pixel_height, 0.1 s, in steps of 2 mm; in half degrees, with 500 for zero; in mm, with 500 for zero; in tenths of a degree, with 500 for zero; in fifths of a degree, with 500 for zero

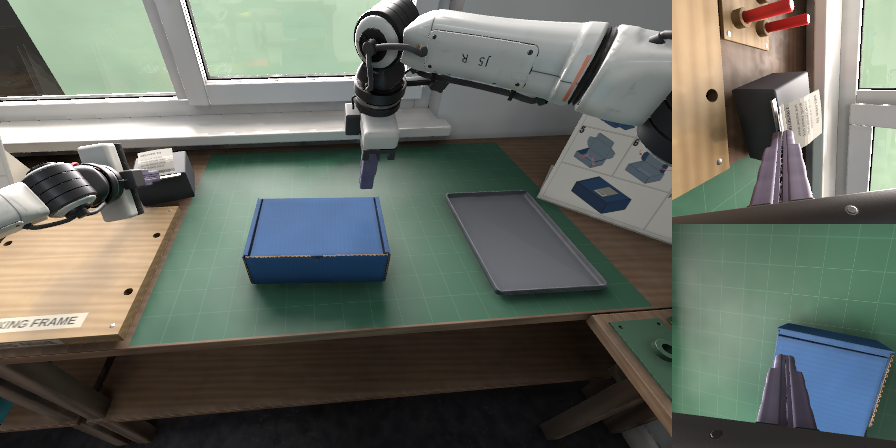R 57 327 465, -1 97 24, 4 24 -97, 0. L -409 377 551, -11 50 86, -17 -86 48, 0. Base. Head -5 43. Camera 1229, 0 69 73, 100 0 0

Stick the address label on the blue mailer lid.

R365180451500500500504 L151176426497500499502 B500500500
